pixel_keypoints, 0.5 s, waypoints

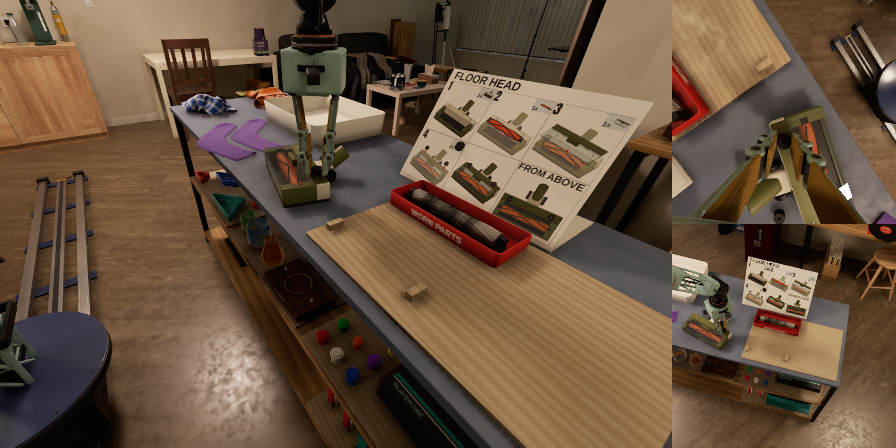R -45 -143 759, -1 83 56, -99 -9 10, 26. Base. Camera 391, 1 -83 -56

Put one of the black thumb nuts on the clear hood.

R479333502486414493475408511
